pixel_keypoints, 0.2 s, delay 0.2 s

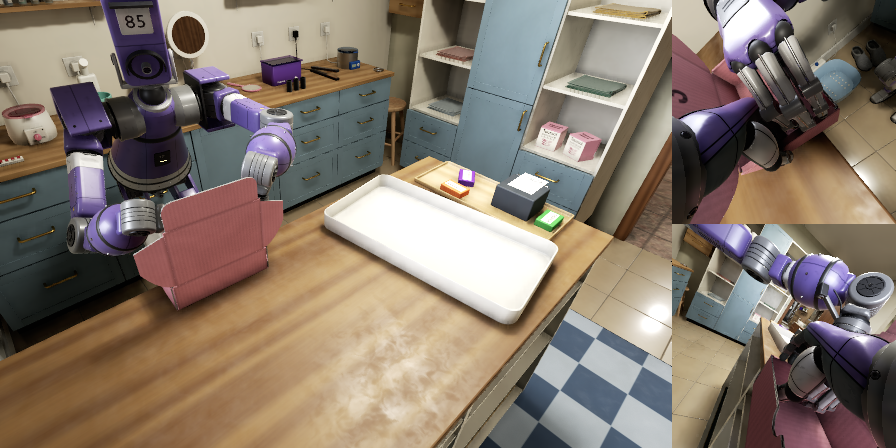R -278 7 1015, 40 50 77, 75 -65 3, 45, tips 15 19 125, 21 76 125, 5 81 125, -13 75 122. L -209 56 1007, 25 63 73, 75 -60 27, 8, tips 15 -36 123, 21 -60 124, 5 -60 124, -12 -58 121. Base. Camera 685, 3 -80 -60

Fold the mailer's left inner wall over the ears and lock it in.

R364474511385520511400503511t500501500i499497500m499488501r500500499 L398487501421528500415535502t500495498i500504499m499503500r500501500 B500500500
